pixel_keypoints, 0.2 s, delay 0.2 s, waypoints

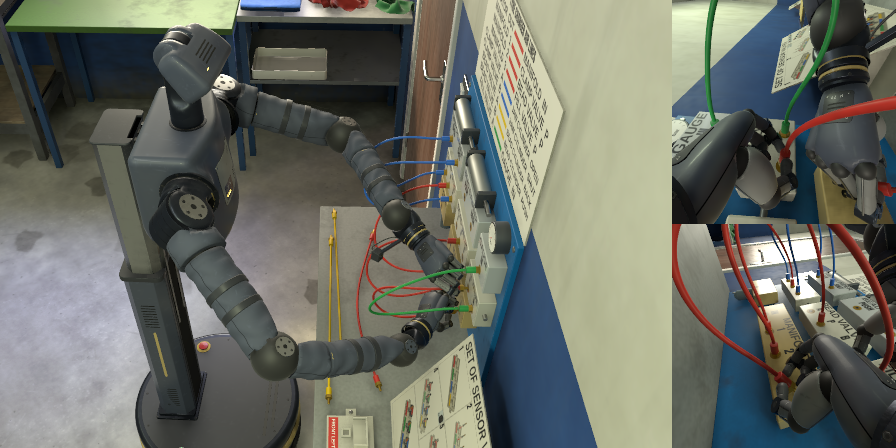R 281 208 1630, 77 16 62, 0 -97 26, 3, tips 18 34 106, 18 58 107, 7 45 62, -10 44 55, -22 42 50. L 279 148 1527, 76 60 25, 1 -39 92, 3, tips 19 -34 106, 18 -58 108, 6 -45 62, -10 -44 56, -22 -42 50. Base. Camera 2197, 1 -73 -68

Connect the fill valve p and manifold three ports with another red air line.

R581621500615632501615622499t500506497i501494496m500499501r500500500l500500500 L583551500622594498622599502t500490495i502509494m500500500r500500499l500500500 B500500501
